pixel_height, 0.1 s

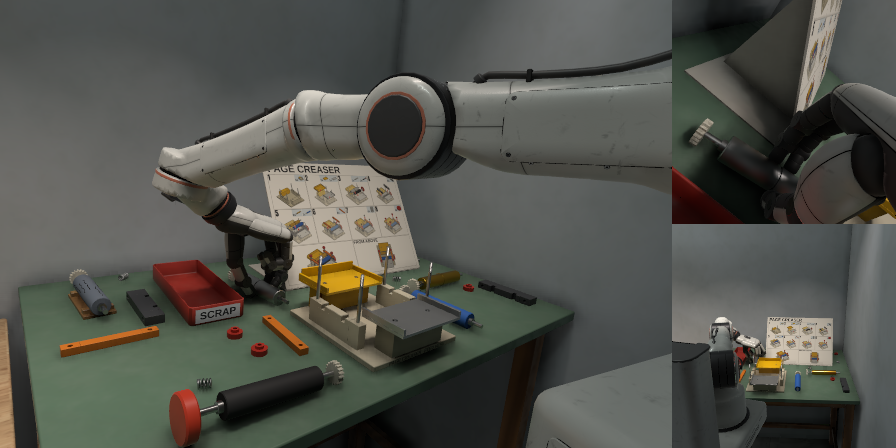R -130 309 823, 12 98 12, 70 -17 70, 30, tips 21 41 176, 34 92 178, 9 92 178, -14 57 94, -31 55 85. Base. Camera 335, 2 20 98, 100 -8 0

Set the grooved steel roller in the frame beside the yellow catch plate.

R260284025500500500482t502526492i498484496m499486495r500500496l501501496 B500500500
